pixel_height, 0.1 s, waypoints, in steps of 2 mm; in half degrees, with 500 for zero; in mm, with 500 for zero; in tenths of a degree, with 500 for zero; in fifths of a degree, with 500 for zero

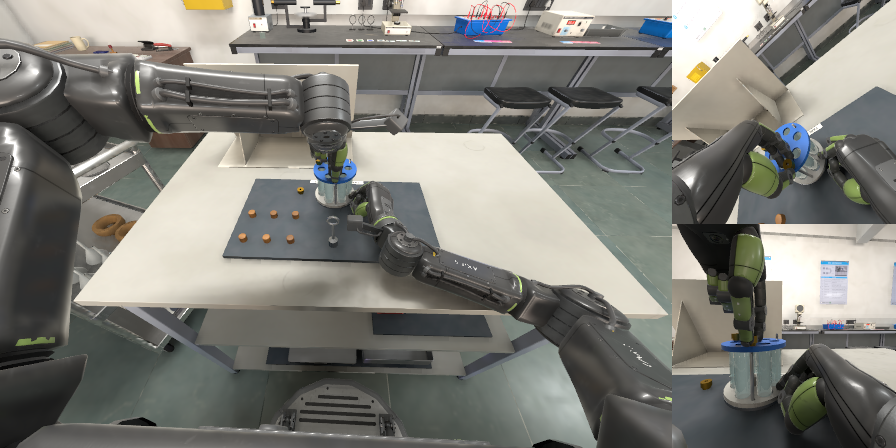R 42 400 451, -52 57 64, 35 -54 77, 0, tips 21 44 81, 17 52 126, 6 43 74, -10 41 66, -22 39 60. L -1 313 434, -1 100 8, 0 8 -100, 8, tips 15 -34 123, 24 -58 125, 6 -55 125, -9 -41 57, -21 -40 52. Base. Head 2 48. Camera 1275, 0 74 67, 100 0 0

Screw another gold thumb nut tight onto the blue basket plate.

R351198435498500499501t500500500i499500499m500500500r500499501l500500501 L335173481500531499492t500488496i499507498m500506497r500500500l500500500 B500500500 E497499
